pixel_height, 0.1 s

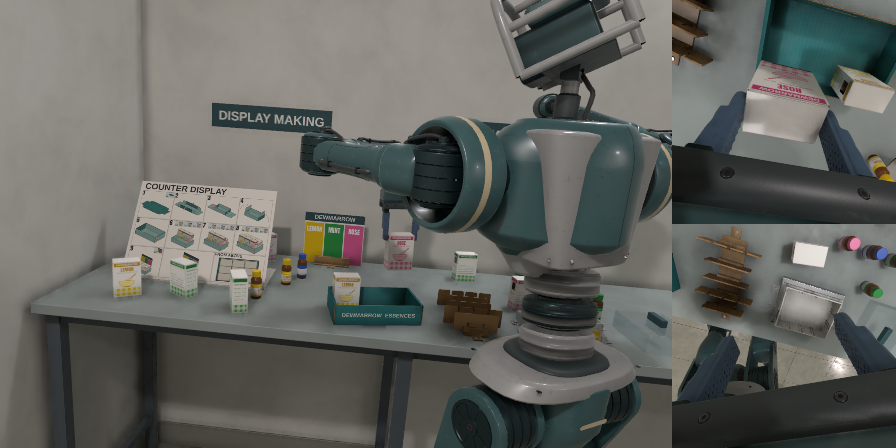R 522 133 1183, 0 100 0, 91 0 42, 90. L 187 276 1178, 2 100 -1, -99 2 -14, 66. Base. Camera 482, 2 21 98, 100 -7 0

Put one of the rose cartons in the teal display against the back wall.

R534189349 L400243184500500501498 B500500500
